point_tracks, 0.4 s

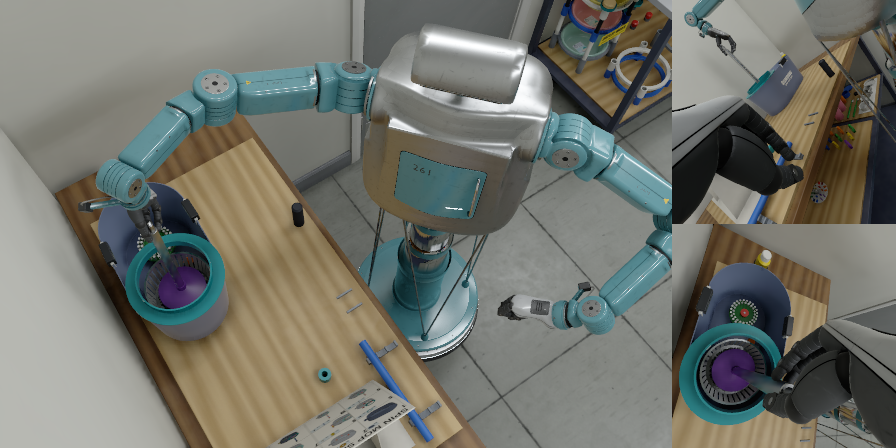R -406 18 1490, 10 81 58, -1 -58 82, 18, tips 15 30 124, 21 60 125, 4 66 124. L 413 218 1644, -31 35 88, 92 35 18, 2, tips 15 -34 124, 16 -59 125, 6 -44 74. Base. Camera 1775, -2 -46 -89
0: (134.7, 184.8, 1.421)
1: (147.5, 236.3, 1.475)
2: (151.1, 226.1, 1.506)
3: (0.015, 0.030, 0.124)
4: (0.021, 0.060, 0.125)
5: (0.004, 0.066, 0.124)
10: (534.6, 300.8, 1.538)
11: (510.3, 314.9, 1.646)
12: (502.4, 311.9, 1.642)
13: (0.015, -0.034, 0.124)
14: (0.016, -0.059, 0.125)
15: (0.006, -0.044, 0.074)
base: (0.000, 0.000, 0.000)

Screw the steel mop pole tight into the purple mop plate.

0: (134.4, 184.2, 1.421)
1: (146.7, 237.2, 1.469)
2: (151.4, 225.1, 1.507)
3: (0.016, 0.025, 0.124)
4: (0.021, 0.066, 0.125)
5: (0.003, 0.071, 0.124)
10: (534.6, 300.8, 1.538)
11: (510.4, 315.0, 1.646)
12: (502.3, 311.9, 1.642)
13: (0.015, -0.035, 0.124)
14: (0.015, -0.059, 0.125)
